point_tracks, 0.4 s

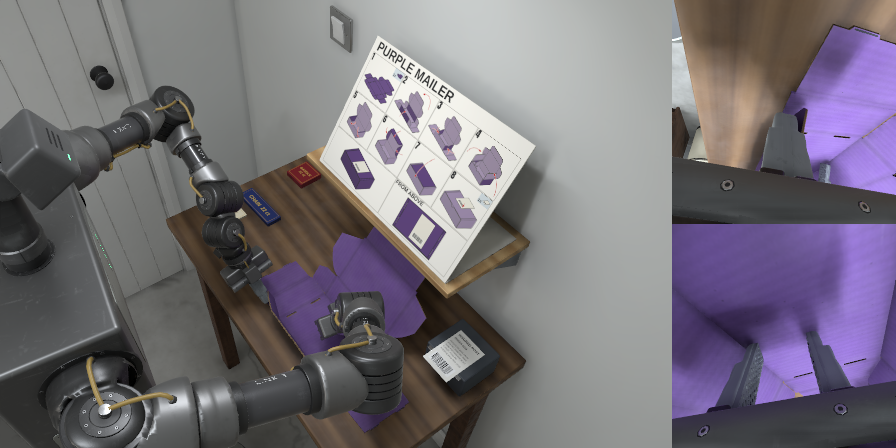R -5 244 1387, -19 26 95, -91 30 -27, 43. L -175 179 1417, 39 77 50, 77 -57 29, 0. Base. Camera 1212, 0 -67 -74
0: (343.2, 319.2, 1.274)
1: (345.0, 319.9, 1.396)
2: (320.8, 329.2, 1.379)
10: (240.6, 259.9, 1.357)
11: (266.7, 293.7, 1.420)
12: (260.2, 298.6, 1.414)
base: (0.000, 0.000, 0.000)

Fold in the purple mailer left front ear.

0: (342.8, 321.7, 1.279)
1: (344.6, 322.7, 1.401)
2: (320.3, 331.8, 1.384)
10: (269.3, 261.5, 1.336)
11: (292.2, 297.8, 1.397)
12: (285.1, 302.6, 1.391)
